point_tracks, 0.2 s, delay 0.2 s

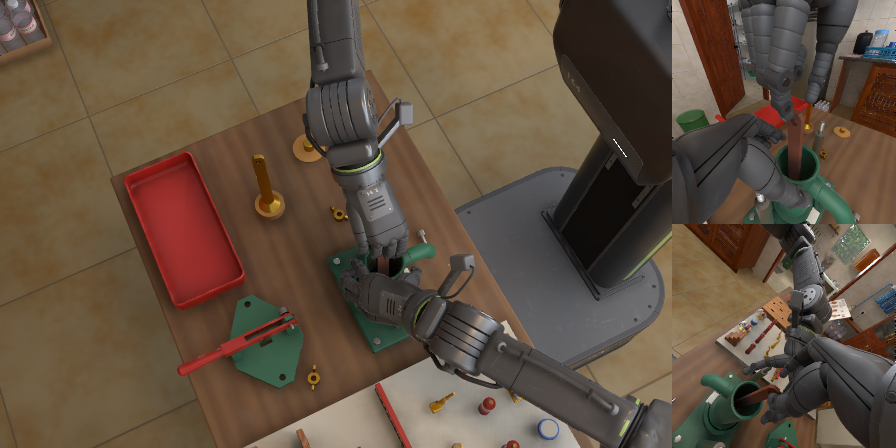R 64 19 973, 3 39 92, 42 83 -36, 14, tips 13 21 104, 12 59 105, 5 37 62, -8 34 56, -18 33 50. L 67 63 1043, 7 -29 95, 100 6 -6, 73, tips 12 2 104, 18 -81 107, 4 -85 105, -10 -85 102, -23 -81 89. Base. Camera 1148, -3 -39 -92
0: (388.2, 198.8, 0.862)
1: (378.9, 226.6, 0.979)
2: (390.6, 248.8, 0.967)
3: (0.013, 0.021, 0.104)
4: (0.012, 0.059, 0.105)
5: (0.005, 0.037, 0.062)
6: (-0.008, 0.034, 0.056)
7: (-0.018, 0.033, 0.050)
10: (382.9, 302.4, 0.929)
11: (417.6, 270.5, 1.041)
12: (350.2, 266.0, 1.046)
13: (0.012, 0.002, 0.104)
14: (0.018, -0.081, 0.107)
15: (0.004, -0.085, 0.105)
16: (-0.010, -0.085, 0.102)
17: (-0.023, -0.081, 0.089)
base: (0.000, 0.000, 0.000)

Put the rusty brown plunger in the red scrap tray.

0: (384.6, 207.9, 0.881)
1: (377.1, 236.5, 0.996)
2: (386.1, 253.7, 0.987)
3: (0.013, 0.025, 0.104)
4: (0.013, 0.051, 0.105)
7: (-0.017, 0.033, 0.050)
10: (382.6, 295.8, 0.948)
11: (412.3, 265.0, 1.061)
12: (355.0, 261.2, 1.065)
13: (0.012, -0.006, 0.104)
14: (0.018, -0.083, 0.105)
15: (0.004, -0.077, 0.105)
16: (-0.010, -0.078, 0.102)
17: (-0.023, -0.072, 0.092)
